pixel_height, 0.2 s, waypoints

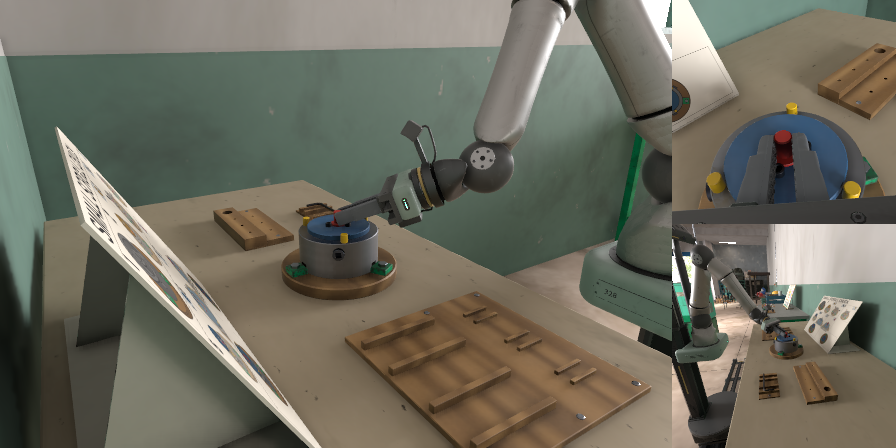R 10 245 708, -90 38 19, 21 0 98, 12. Camera 348, -1 35 94, 100 2 0

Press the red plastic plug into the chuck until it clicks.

R344214103500500497488
